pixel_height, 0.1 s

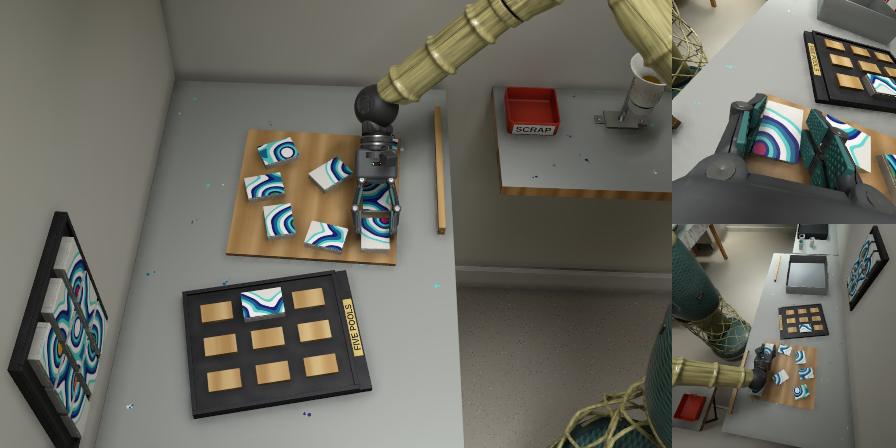R 88 1341 1012, 0 60 -80, -100 1 1, 54. Base. Camera 1384, 1 80 60, 100 -1 0

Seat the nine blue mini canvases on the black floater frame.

R374222052500500500492 B500500500
